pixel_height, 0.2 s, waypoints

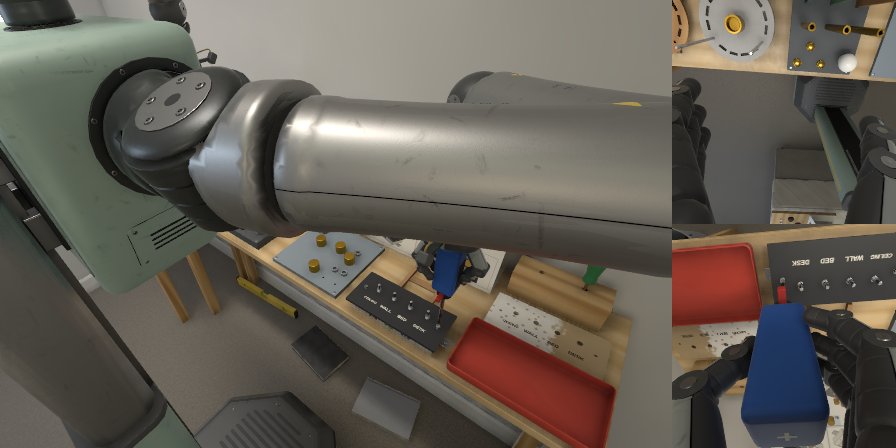R 176 457 439, 9 99 11, -77 0 64, 36, tips 0 -27 144, 23 24 146, 0 27 146, -23 24 146. L -386 304 914, 0 100 0, 77 0 -64, 126, tips 0 76 145, 23 -74 147, 0 -74 147, -23 -74 147. Base. Camera 654, -4 61 79, 100 6 0

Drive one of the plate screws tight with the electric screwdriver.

R447273188500500500486t500531486i500483495m500481495r500483495 L198111349500500500500 B500500500
